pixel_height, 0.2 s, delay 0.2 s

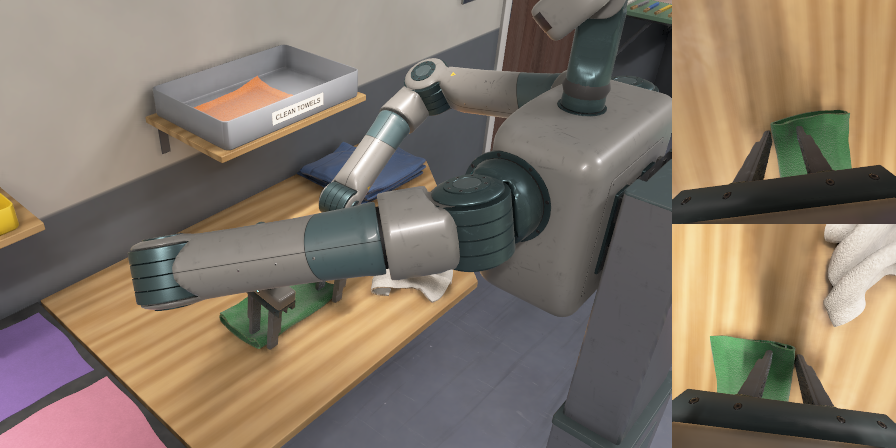R -17 996 1200, -9 99 8, 73 12 -68, 43. L -156 997 1050, -10 99 8, -73 -12 67, 46. Base. Camera 1015, 0 56 83, 100 0 0

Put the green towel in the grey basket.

R325288016500500500494 L260333016500500499494 B500500500
